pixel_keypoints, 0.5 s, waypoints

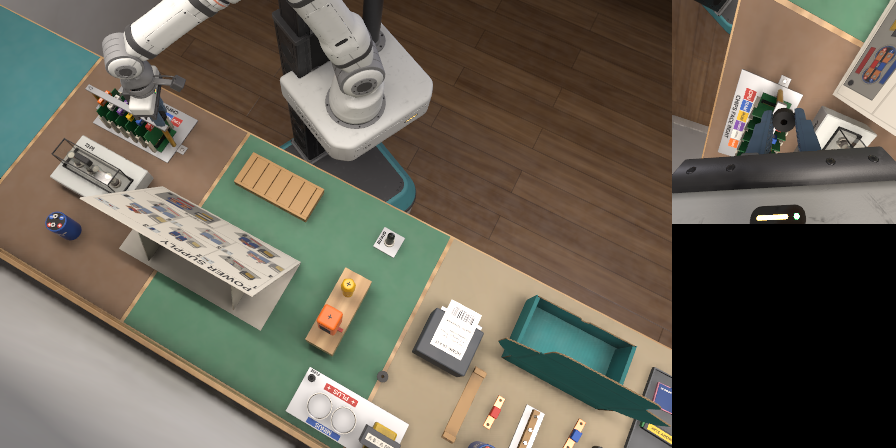R -418 -257 1225, 0 32 95, -1 95 -32, 24. Base. Camera 2080, 0 -31 -95

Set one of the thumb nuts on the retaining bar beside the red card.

R305300528322336522322347529 B501500500
